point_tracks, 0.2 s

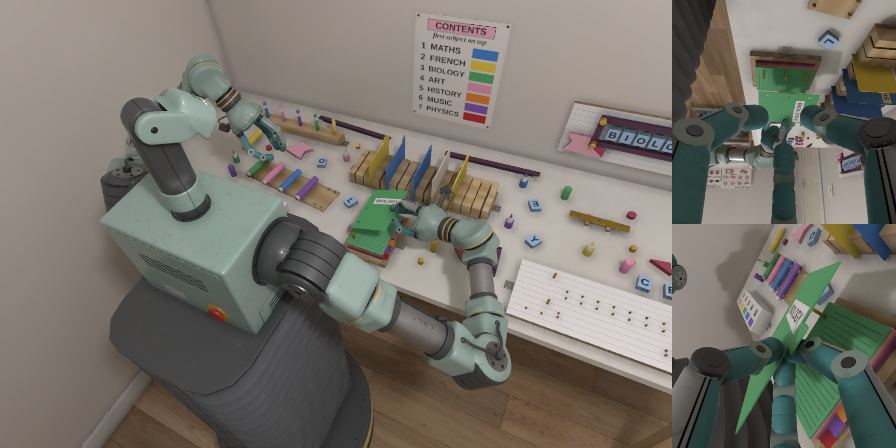R 154 -33 1134, -69 -29 66, 35 68 65, 0, tips 0 -9 146, 6 4 146, -6 4 146. L -156 -192 1119, 62 64 45, -3 -55 83, 29, tips 0 23 147, 19 -11 147, -20 -11 147. Base. Camera 996, -10 -63 -77
0: (432.8, 223.7, 1.055)
1: (393.1, 207.8, 1.128)
2: (395.0, 213.1, 1.141)
3: (0.000, -0.009, 0.146)
4: (0.006, 0.004, 0.146)
5: (-0.006, 0.004, 0.146)
10: (240.7, 112.8, 1.065)
11: (275.0, 144.3, 1.140)
12: (273.4, 152.2, 1.099)
13: (0.000, 0.023, 0.147)
14: (0.019, -0.011, 0.147)
15: (-0.020, -0.011, 0.147)
base: (0.000, 0.000, 0.000)

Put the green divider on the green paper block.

0: (426.4, 236.2, 1.085)
1: (387.4, 216.7, 1.149)
2: (388.7, 221.8, 1.163)
3: (0.000, -0.002, 0.142)
4: (-0.004, -0.002, 0.140)
5: (0.004, -0.002, 0.140)
10: (240.7, 112.8, 1.065)
11: (275.0, 144.2, 1.140)
12: (273.4, 152.2, 1.099)
14: (0.020, -0.011, 0.147)
15: (-0.020, -0.012, 0.147)
